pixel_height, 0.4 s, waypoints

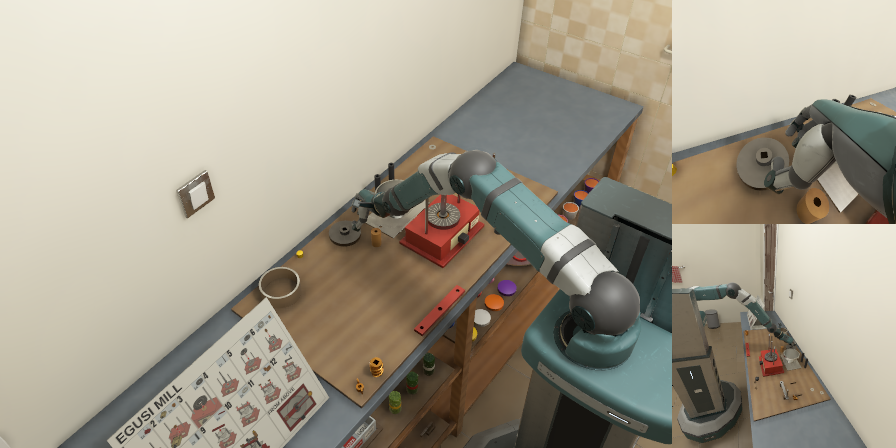R -61 1305 1306, -53 85 0, 1 1 100, 25, tips 16 19 106, 16 74 108, 6 44 74. Base. Camera 1378, -6 71 70, 100 8 0

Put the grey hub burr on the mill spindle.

R342231023501496500499t500500500i500500500m500500500 B500500500
